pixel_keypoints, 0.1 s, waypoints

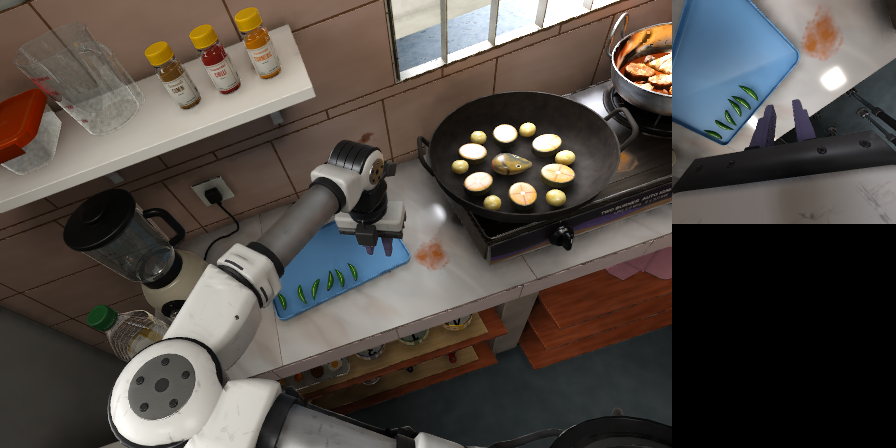R 82 46 722, 24 58 78, 94 7 -34, 24. Base. Camera 1382, -24 -58 -78

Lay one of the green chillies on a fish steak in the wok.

R520484532521540525543538531 B500500500
